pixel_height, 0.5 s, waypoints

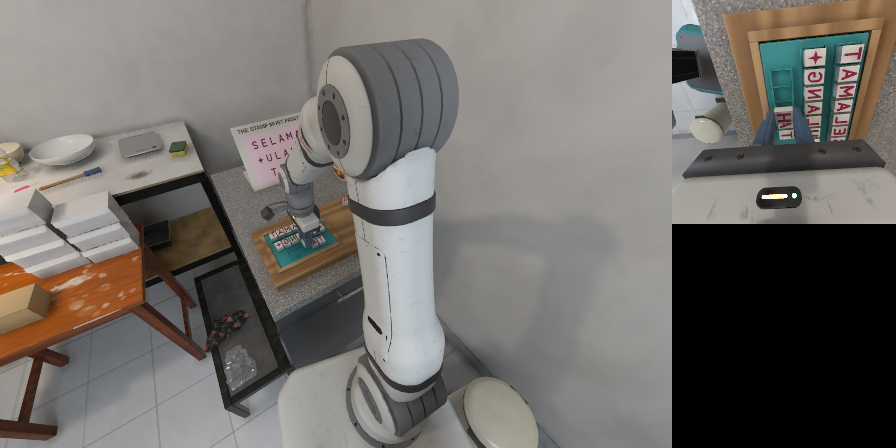R -89 551 468, 0 100 0, -52 0 85, 25. Base. Head -17 46. Camera 637, 0 72 69, 100 0 0

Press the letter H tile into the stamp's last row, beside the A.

R305240078500500500475 B500500500
